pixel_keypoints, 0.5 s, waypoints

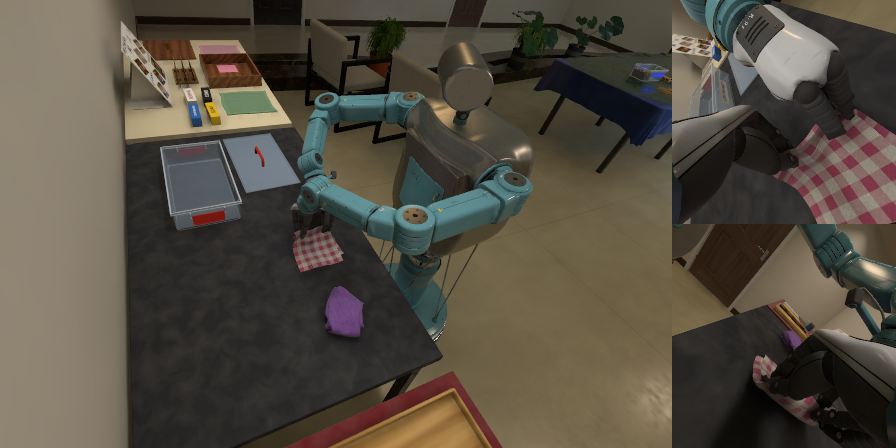R -31 12 1129, -2 91 42, 41 40 -82, 0, tips 14 35 126, 22 48 125, 2 50 126. L -114 29 1096, -11 87 48, 52 46 -72, 0, tips 16 -37 125, 21 -50 126, 7 -49 125. Base. Camera 850, 12 -71 -69

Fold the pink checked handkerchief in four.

R486455532485502530487506531t505534485i496480491m502489494 L463464533462514531460510531t503468484i497521490m498510494 B500500500
